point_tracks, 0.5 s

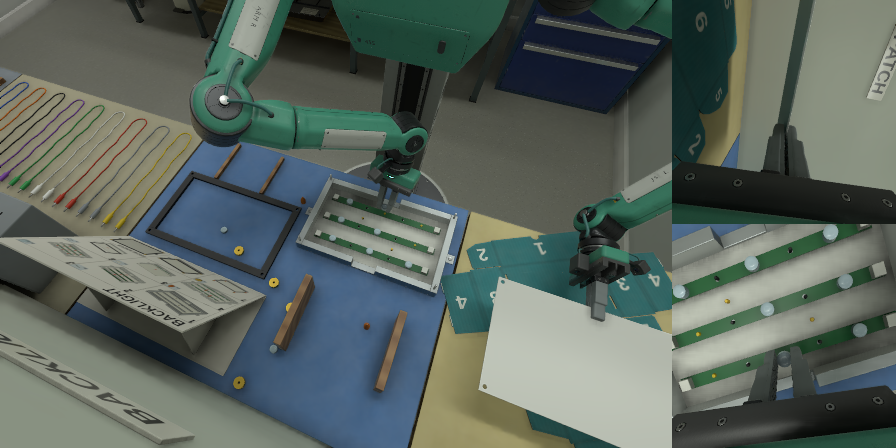R 126 -49 867, -11 69 72, -85 -44 28, 15. L 489 170 636, -37 81 -45, -3 -49 -87, 1. Base. Camera 1549, -3 -49 -87
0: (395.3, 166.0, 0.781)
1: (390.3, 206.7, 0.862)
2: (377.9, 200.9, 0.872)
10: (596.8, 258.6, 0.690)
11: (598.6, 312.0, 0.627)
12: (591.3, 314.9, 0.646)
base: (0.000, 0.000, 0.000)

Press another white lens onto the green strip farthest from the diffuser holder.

0: (395.4, 174.3, 0.801)
1: (387.9, 211.5, 0.886)
2: (381.1, 208.3, 0.891)
10: (596.7, 258.7, 0.690)
11: (598.5, 312.0, 0.627)
12: (591.7, 314.8, 0.645)
